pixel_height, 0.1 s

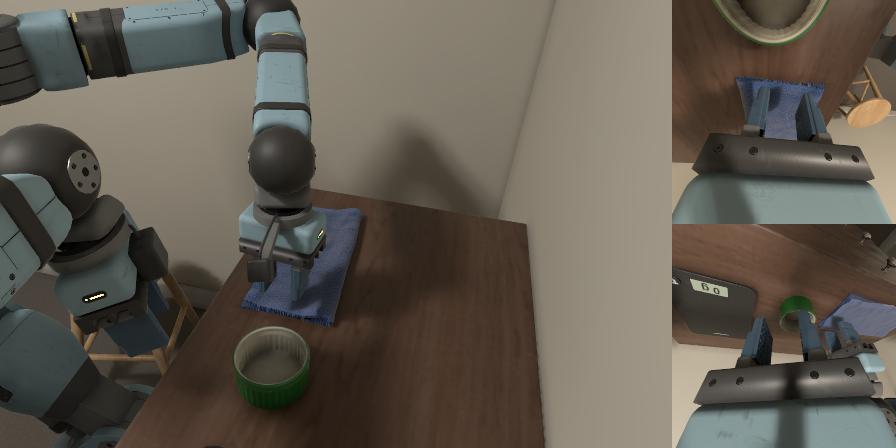R -175 362 333, 22 97 6, -26 0 96, 35. L -56 441 482, -2 100 -5, -95 0 32, 35. Camera 510, 2 58 81, 100 -3 0

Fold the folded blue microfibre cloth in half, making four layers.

R139326148499498503500 L282286064496495501500
